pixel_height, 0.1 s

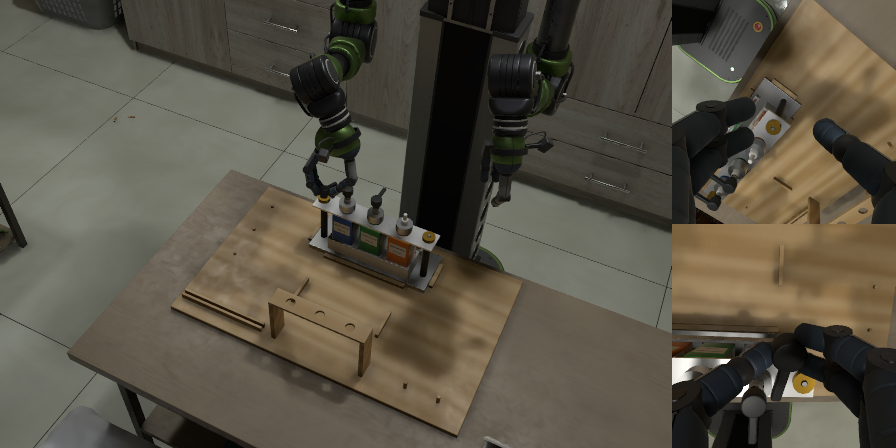R -7 1054 1082, -19 96 -20, -94 -12 33, 13, tips 0 -14 144, 12 15 146, -12 16 146. L 312 975 1009, -1 99 14, 6 14 -99, 40, tips 0 29 146, 12 -28 147, -12 -28 147. Base. Camera 1298, 1 73 68, 100 -1 0

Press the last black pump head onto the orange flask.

R359190247510496493487t500523489i500480491m500479491 L493187323500500500501t500500500i500500500m500500500 B500500500
